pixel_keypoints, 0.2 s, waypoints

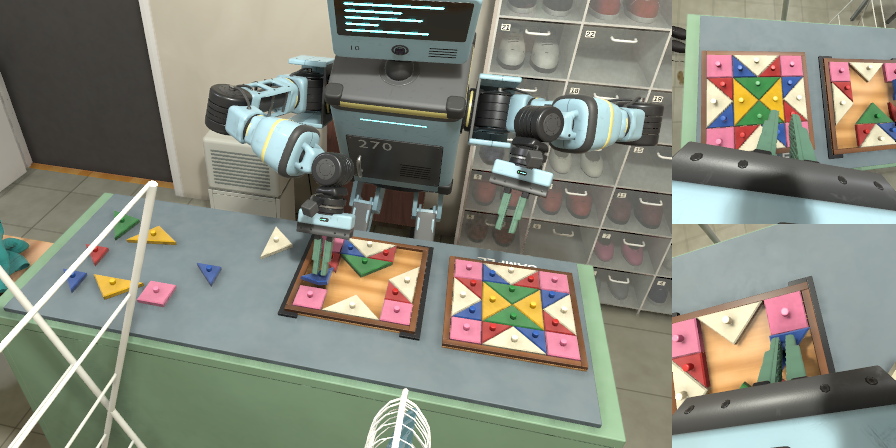R -33 93 1198, -13 98 14, -97 -15 19, 7. L 338 3 1139, -27 96 10, -89 -29 36, 15. Base. Camera 858, 1 -80 -60

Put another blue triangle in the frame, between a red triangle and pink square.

R491488507488572507478570506 L686414500 B500500500
